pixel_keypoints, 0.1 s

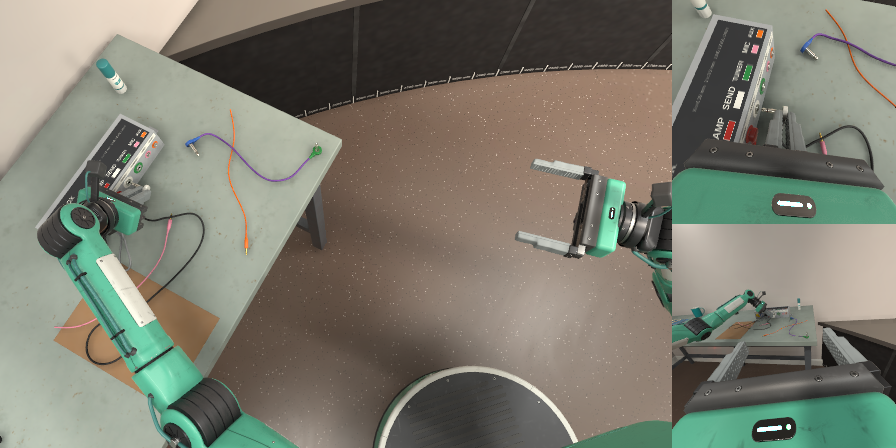R 301 -36 756, -95 -26 17, 29 -92 25, 110. L -392 -60 993, 20 -34 92, 91 41 -5, 6. Camera 959, -1 -31 -95

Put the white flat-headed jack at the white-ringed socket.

R775493500685523500702407500 L266481500311458500297448501
